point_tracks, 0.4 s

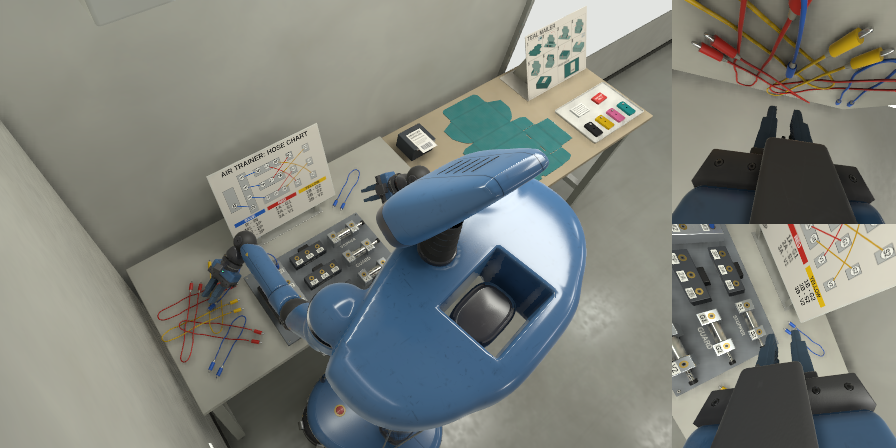R 107 -99 1651, -66 19 73, -27 -96 1, 22. L -418 240 1606, -56 81 17, 74 58 -33, 22. Base. Camera 1586, 4 -53 -85
0: (392.8, 185.0, 1.564)
1: (368.1, 199.7, 1.651)
2: (364.8, 187.9, 1.651)
10: (227.5, 266.6, 1.585)
11: (212.8, 299.5, 1.599)
12: (204.5, 291.5, 1.613)
base: (0.000, 0.000, 0.000)

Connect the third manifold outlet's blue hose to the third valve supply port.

0: (392.3, 186.9, 1.573)
1: (367.8, 201.4, 1.659)
2: (364.5, 189.6, 1.660)
10: (228.0, 268.0, 1.595)
11: (213.3, 300.7, 1.608)
12: (205.1, 292.7, 1.622)
